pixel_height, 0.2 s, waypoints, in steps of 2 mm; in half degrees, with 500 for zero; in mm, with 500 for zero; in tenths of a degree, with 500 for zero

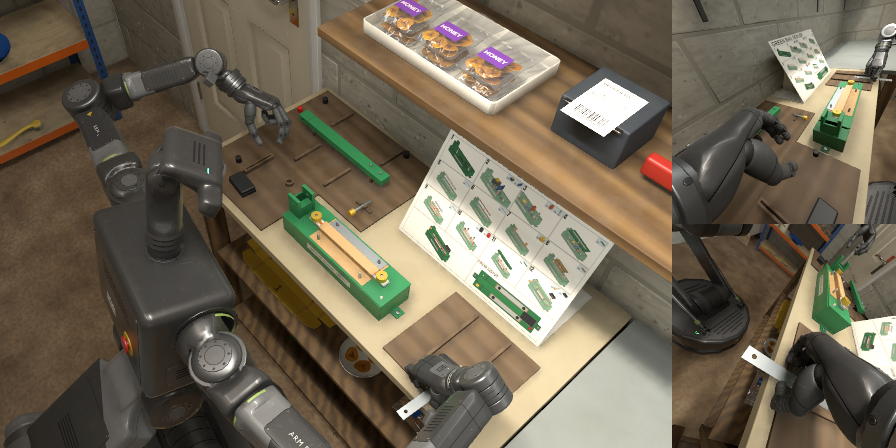R 174 1200 542, 0 100 0, -59 0 81, 17, tips 17 24 106, 17 70 107, 6 44 74, -10 40 66, -21 39 60. L -163 1052 1129, 16 85 -50, -98 18 -1, 35, tips 15 -22 124, 23 -72 125, 6 -72 125, -10 -40 66, -22 -39 59. Base. Camera 2000, 0 77 63, 100 0 0

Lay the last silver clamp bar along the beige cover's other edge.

R425395400500500500495t501504500i501497501m500500500r500500499l500500500 Lt500500500i500500500m500500500r500500500l500500500 B500500500
